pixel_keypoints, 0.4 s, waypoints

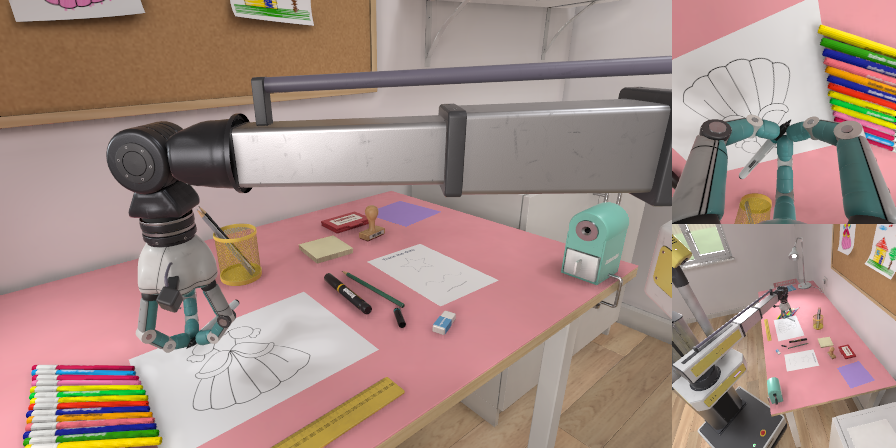R -188 155 532, 5 93 36, -97 -4 24, 7, tips 0 -14 133, 9 7 132, -7 6 132. Camera 379, -5 -93 -36

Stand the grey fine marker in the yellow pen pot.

R346547517367672510352668507t500504498i499497498m500497500
